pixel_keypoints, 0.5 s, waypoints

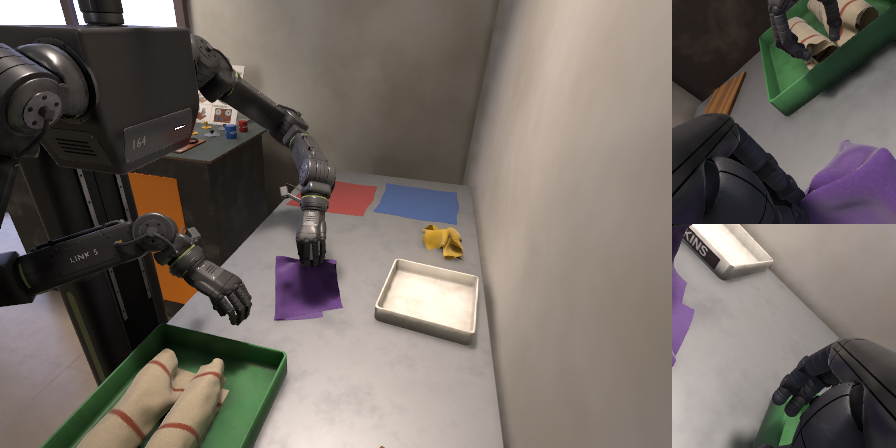R -197 167 713, 11 89 44, 96 2 -28, 30, tips 12 18 104, 18 61 105, 4 61 105, -11 61 102, -23 63 91. L -70 85 850, -4 91 41, 8 -41 91, 0, tips 12 -27 105, 17 -39 104, 5 -40 106, -11 -39 102, -23 -40 92. Base. Camera 1383, 3 -88 -48

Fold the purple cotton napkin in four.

R381549500384628501409631499t500500500i500500500m500501500r500500500 L470473493471543492471550492t503473489i500513494m500508496r500501500l500499500 B500500500
